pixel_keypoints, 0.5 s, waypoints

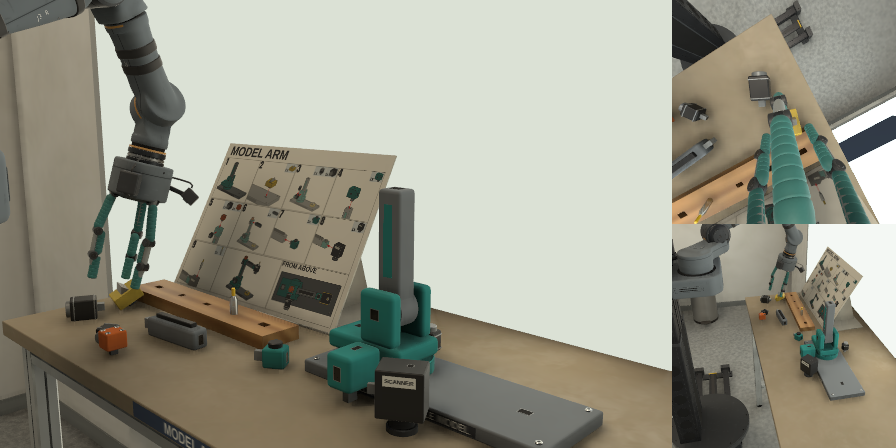R -374 87 1246, -24 97 5, -83 -23 51, 71. Base. Camera 373, -1 -98 -19

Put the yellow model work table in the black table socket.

R297492502300603502264583502
